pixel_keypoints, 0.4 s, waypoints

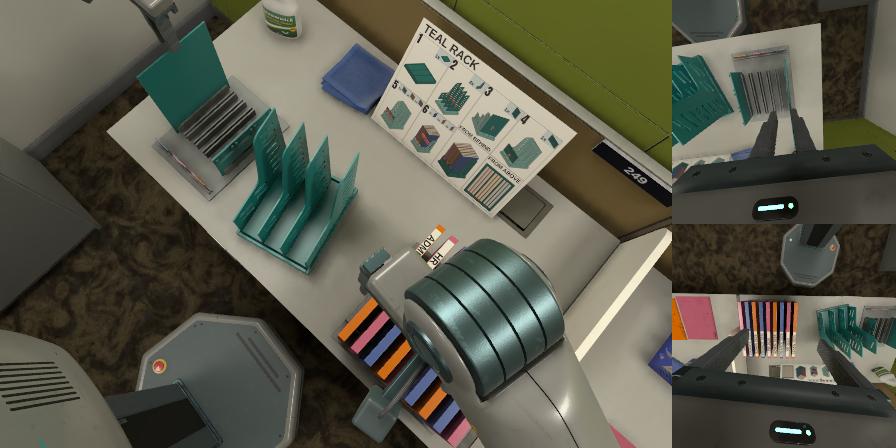R 84 123 516, 0 27 96, -63 -74 21, 128. L -350 -384 957, 0 26 97, -74 -66 17, 25. Camera 1139, 0 -27 -96

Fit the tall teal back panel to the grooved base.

R595652501 L308166524324217521338236521
